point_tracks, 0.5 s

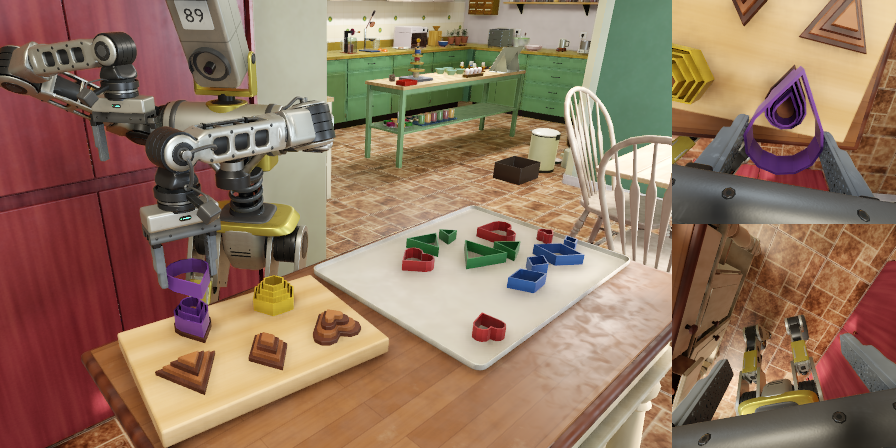R -422 -140 1053, -1 92 40, -99 -7 14, 110. L -244 81 841, -1 92 40, -84 21 -51, 70. Base. Camera 546, 1 -92 -40
0: (121.0, 95.9, 1.005)
1: (159.7, 156.8, 1.044)
2: (101.0, 153.4, 1.062)
10: (178.4, 204.1, 0.793)
11: (159.2, 279.4, 0.819)
12: (212.9, 265.1, 0.864)
base: (0.000, 0.000, 0.000)

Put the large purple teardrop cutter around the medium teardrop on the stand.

10: (178.1, 209.7, 0.796)
11: (159.9, 284.3, 0.822)
12: (211.3, 270.4, 0.866)
